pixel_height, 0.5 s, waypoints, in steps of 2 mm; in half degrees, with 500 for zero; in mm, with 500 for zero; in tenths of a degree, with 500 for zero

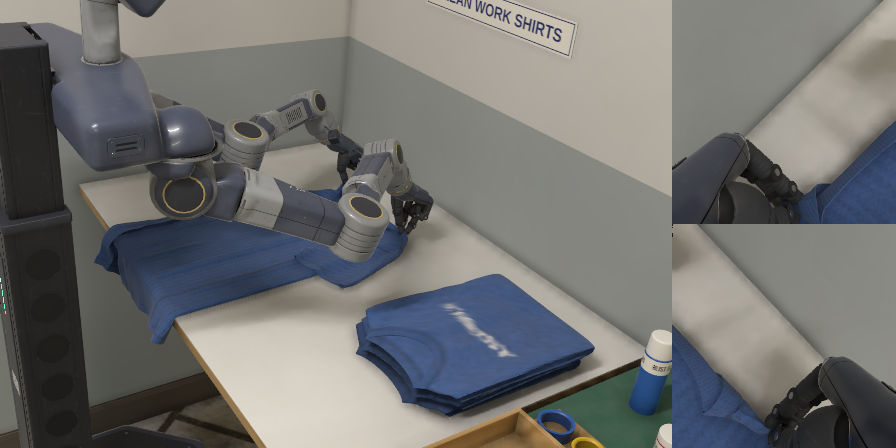R 210 853 1586, 0 100 0, 71 0 71, 0, tips 15 41 125, 24 50 126, 6 51 125, -10 43 56, -22 42 51. L 92 852 1790, 1 100 0, -93 1 -36, 0, tips 14 -39 125, 25 -48 125, 6 -50 126, -10 -43 56, -22 -42 51. Base. Camera 1692, 3 47 88, 100 -7 0

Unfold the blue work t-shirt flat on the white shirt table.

R405226420t506540477i494480490m498482488r500500500l500500501 L351183420t506460477i492519490m497520486r500500500l500500500 B500500500
